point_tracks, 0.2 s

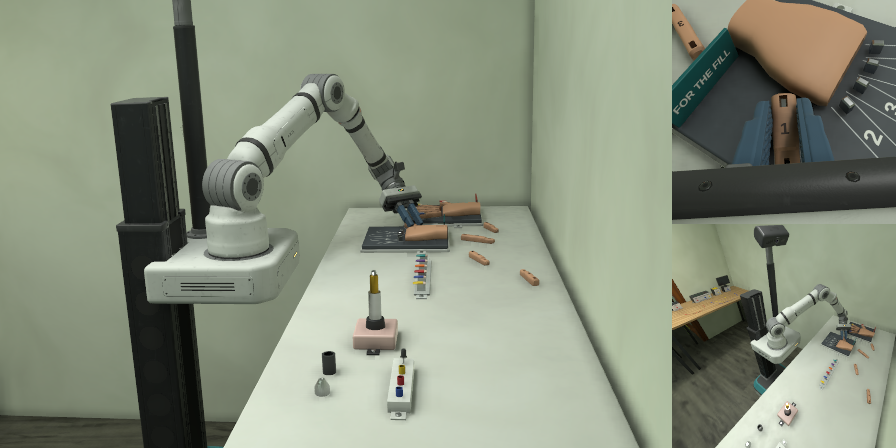R 223 -3 2154, 38 74 -55, -90 15 -41, 19. Base. Camera 581, -4 -97 -25
0: (395.7, 191.4, 2.220)
1: (419.5, 220.8, 2.162)
2: (407.7, 222.9, 2.146)
base: (0.000, 0.000, 0.000)

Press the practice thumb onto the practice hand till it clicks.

0: (396.3, 195.4, 2.221)
1: (417.0, 225.9, 2.160)
2: (411.0, 226.9, 2.152)
base: (0.000, 0.000, -0.001)
